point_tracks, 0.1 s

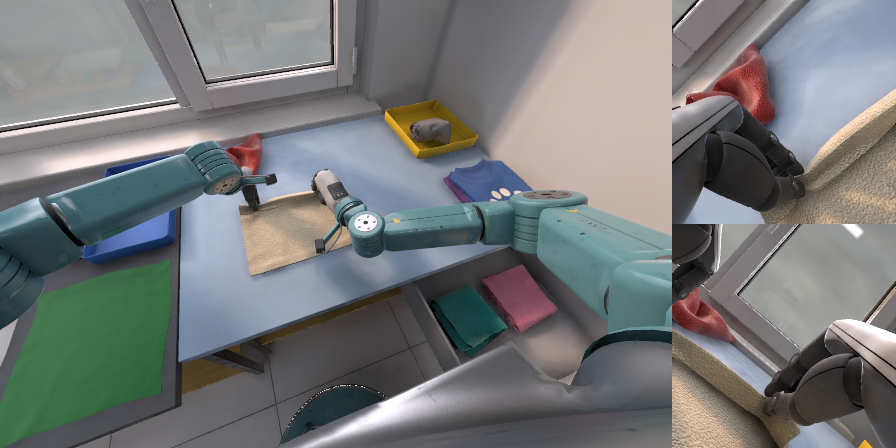R -46 -87 620, -32 -7 95, -29 -94 -16, 0, tips 16 40 125, 21 53 126, 4 52 125. L -208 -54 622, 7 61 79, 29 74 -60, 0, tips 13 -35 125, 21 -49 125, 4 -50 125. Base. Head -20 54. Camera 1203, 0 -58 -81
0: (331.2, 185.1, 0.506)
1: (318.3, 192.8, 0.621)
2: (315.9, 185.2, 0.618)
3: (0.016, 0.040, 0.125)
4: (0.021, 0.053, 0.126)
5: (0.004, 0.052, 0.125)
10: (235.5, 164.1, 0.527)
11: (254.1, 204.5, 0.616)
12: (253.4, 199.2, 0.628)
13: (0.013, -0.035, 0.125)
14: (0.021, -0.049, 0.125)
15: (0.004, -0.050, 0.125)
base: (0.000, 0.000, 0.000)
head: (-0.351, 0.951)

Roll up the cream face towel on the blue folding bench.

0: (331.2, 184.9, 0.506)
1: (318.2, 192.6, 0.621)
2: (315.9, 185.1, 0.618)
3: (0.016, 0.056, 0.120)
4: (0.020, 0.042, 0.122)
5: (0.004, 0.047, 0.123)
10: (235.3, 164.8, 0.524)
11: (253.9, 204.5, 0.615)
12: (253.2, 199.0, 0.626)
13: (0.017, -0.056, 0.117)
14: (0.019, -0.035, 0.119)
15: (0.005, -0.044, 0.122)
